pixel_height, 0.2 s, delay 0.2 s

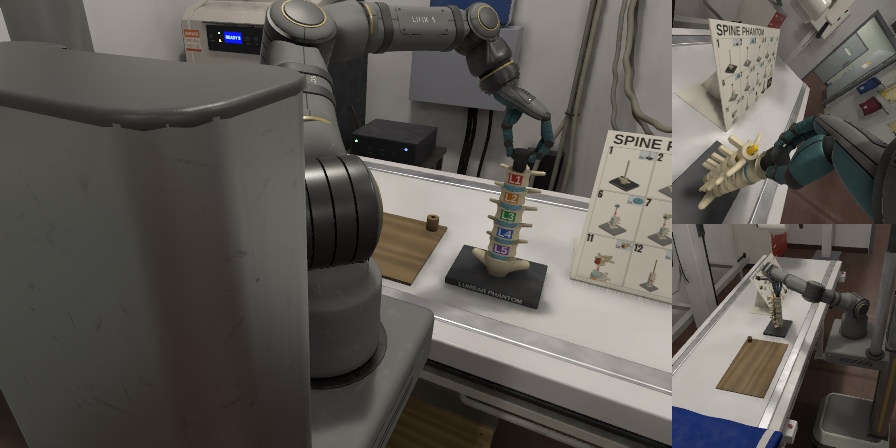R 317 250 732, 1 100 1, 83 -1 -56, 23, tips 12 22 104, 21 57 105, 6 58 105. Base. Camera 515, 0 47 88, 100 -1 0

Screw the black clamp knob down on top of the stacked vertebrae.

R521152265500500500485t512535482i497481493m499483492
